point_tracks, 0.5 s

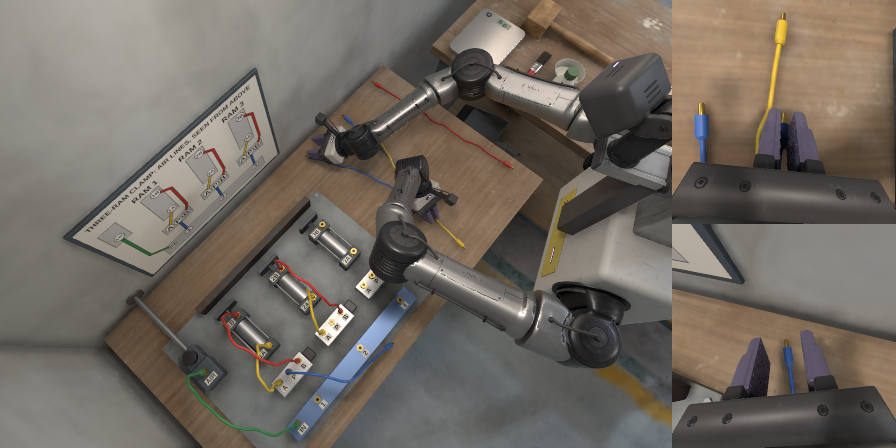R -60 -226 1227, -76 -3 65, 29 -91 30, 35. L 274 -23 1200, 41 69 59, -75 63 -20, 11. Base. Camera 1170, 0 -31 -95
0: (346.1, 143.0, 1.149)
1: (311.7, 154.8, 1.219)
2: (317.4, 138.8, 1.235)
10: (417.4, 184.4, 1.128)
11: (425.9, 218.6, 1.197)
12: (433.4, 211.9, 1.203)
base: (0.000, 0.000, 0.000)

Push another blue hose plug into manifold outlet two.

0: (344.1, 147.8, 1.164)
1: (309.3, 158.3, 1.230)
2: (315.0, 142.4, 1.246)
10: (421.0, 186.1, 1.115)
11: (427.3, 217.3, 1.195)
12: (432.2, 213.0, 1.199)
